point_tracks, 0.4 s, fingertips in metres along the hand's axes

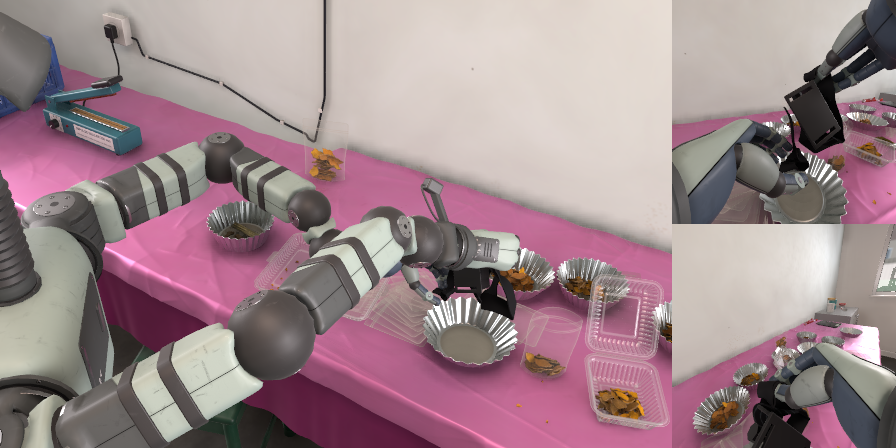R 256 34 1005, 30 7 95, 95 10 -31, 0, tips 12 32 105, 18 42 105, 2 40 106, -10 38 103. L 176 109 1067, 69 72 2, -59 58 -56, 32, tips 13 -15 105, 17 -60 105, 4 -60 105, -10 -60 102. Camera 843, 1 -81 -59
0: (493.5, 241.2, 0.891)
1: (492.4, 244.0, 1.008)
2: (505.5, 245.4, 1.002)
3 thumb: (0.012, 0.032, 0.105)
4 index: (0.018, 0.042, 0.105)
5 middle: (0.002, 0.040, 0.106)
6 ring: (-0.010, 0.038, 0.103)
10: (391.4, 236.4, 1.065)
11: (433.1, 298.8, 1.053)
12: (448.9, 278.9, 1.082)
13 thumb: (0.013, -0.015, 0.105)
14 index: (0.017, -0.060, 0.105)
15 middle: (0.004, -0.060, 0.105)
16 ring: (-0.010, -0.060, 0.102)

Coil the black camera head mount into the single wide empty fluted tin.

0: (493.4, 241.0, 0.891)
1: (492.3, 243.9, 1.008)
2: (505.4, 245.3, 1.002)
3 thumb: (0.018, 0.067, 0.084)
4 index: (0.014, 0.019, 0.093)
5 middle: (0.004, 0.029, 0.100)
6 ring: (-0.010, 0.039, 0.103)
10: (391.4, 236.4, 1.065)
11: (435.3, 296.2, 1.056)
12: (446.9, 281.5, 1.078)
13 thumb: (0.013, -0.022, 0.105)
14 index: (0.017, -0.052, 0.105)
15 middle: (0.004, -0.052, 0.105)
16 ring: (-0.010, -0.054, 0.102)
